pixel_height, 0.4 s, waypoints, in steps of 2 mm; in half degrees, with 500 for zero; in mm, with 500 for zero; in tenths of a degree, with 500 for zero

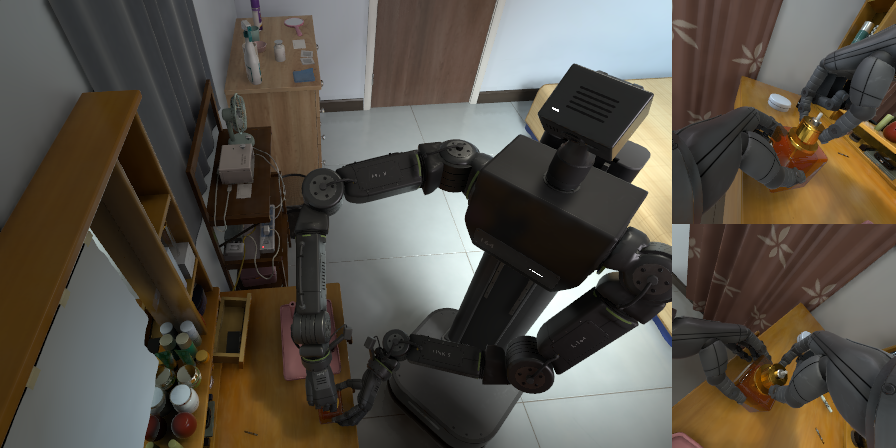R -23 962 310, -2 100 3, 22 3 -97, 12, tips 12 22 104, 16 56 105, 6 37 57, -8 34 52, -18 33 47. L -5 1010 315, -91 41 -12, -13 1 99, 52, tips 13 -10 105, 18 -75 107, 4 -74 106, -10 -75 102, -23 -72 92. Base. Camera 1805, 0 75 66, 100 0 0

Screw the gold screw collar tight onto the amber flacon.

R328398422498562500488t505524491i500477491m500500497r500500498l500500497 L335403397500500500485t499458486i500512501m500521497r500507500l499499500 B500500500
